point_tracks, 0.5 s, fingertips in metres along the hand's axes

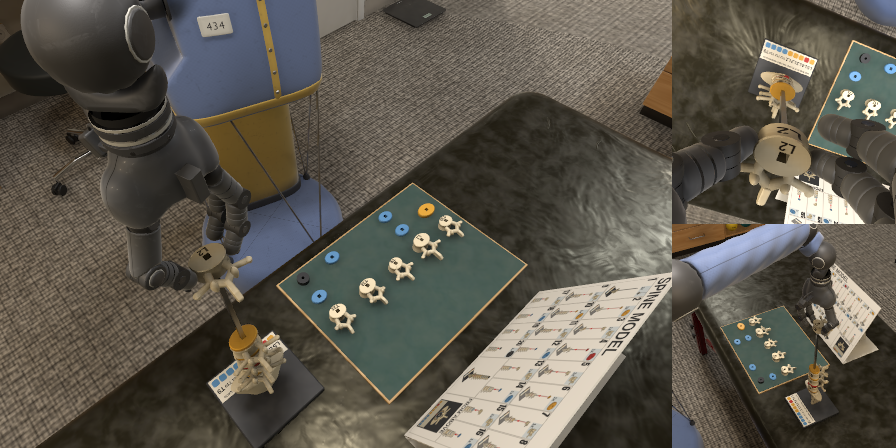R -149 34 515, 5 61 79, 51 -70 50, 41, tips 0 -31 178, 15 35 178, -15 29 179. Base. Camera 1551, -3 -61 -79
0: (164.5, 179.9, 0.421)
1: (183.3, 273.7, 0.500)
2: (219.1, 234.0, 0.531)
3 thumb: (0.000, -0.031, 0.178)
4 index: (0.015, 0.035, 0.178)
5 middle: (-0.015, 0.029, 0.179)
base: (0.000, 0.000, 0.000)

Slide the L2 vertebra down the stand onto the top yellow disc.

0: (175.1, 204.1, 0.448)
1: (195.8, 284.6, 0.532)
2: (221.0, 255.6, 0.555)
3 thumb: (0.000, -0.028, 0.176)
5 middle: (-0.015, 0.025, 0.178)
